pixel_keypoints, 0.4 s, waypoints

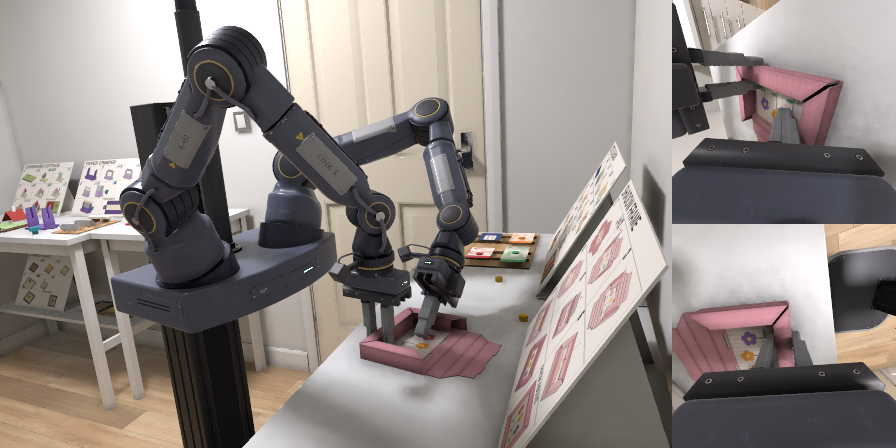R 77 195 885, 9 97 23, -79 -7 61, 22. L 155 189 906, -37 84 -39, 49 54 68, 0. Base. Camera 1216, -10 -97 -22

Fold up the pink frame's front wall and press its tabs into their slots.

R537575504554676502531668506 L604578502588671507583663503 B500500500
